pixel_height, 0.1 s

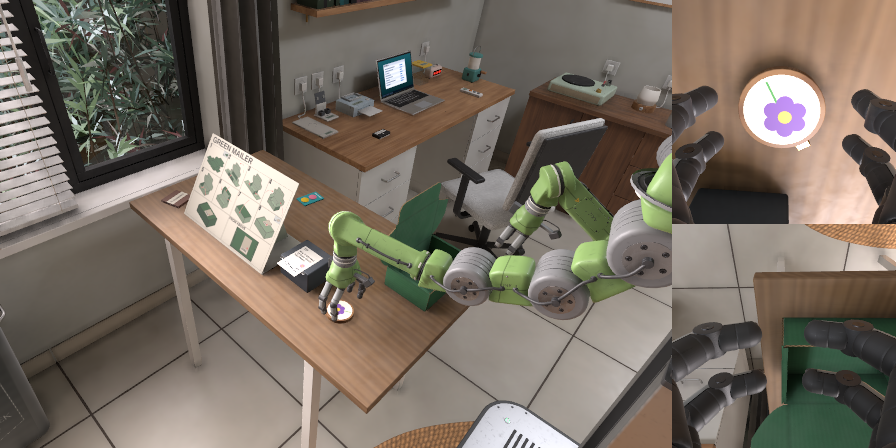R 540 784 973, -16 98 14, -67 0 -74, 25, tips 19 -21 131, 18 20 131, -18 20 130, -18 -20 131. L 78 903 843, 4 100 -2, -65 1 -76, 92, tips 19 54 147, 18 -54 146, -18 -54 146, -18 54 147. Base. Camera 953, 4 60 80, 100 -7 0

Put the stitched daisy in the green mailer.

R506246168500500500501t500500500i500500500m500500500r500500500 L341302045501500502501t500499499i500500500m500500500r500500500 B500500500
